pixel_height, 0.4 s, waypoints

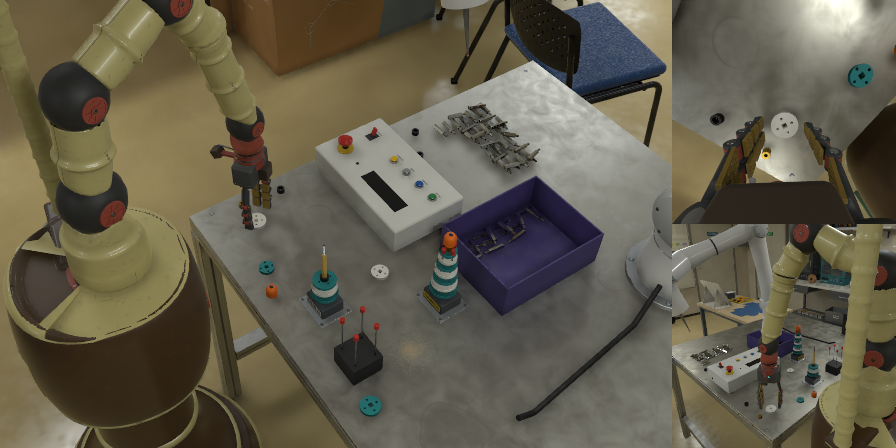R -199 1460 1350, 0 100 -1, -33 -1 -94, 64. Base. Camera 1498, 0 74 67, 100 1 0

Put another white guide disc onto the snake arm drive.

R254212033501500500500 B500500500
